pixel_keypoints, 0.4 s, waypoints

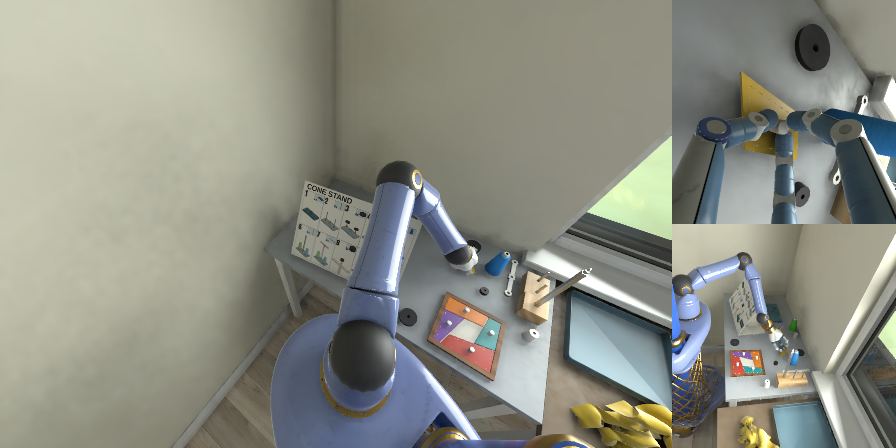R 481 134 917, 53 21 82, 81 17 -57, 11, tips 0 -15 146, 10 6 145, -12 7 145. Base. Camera 822, 0 -66 -76

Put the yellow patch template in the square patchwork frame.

R626543483626548482632550489t500503499i500500500m503496498 B500500500
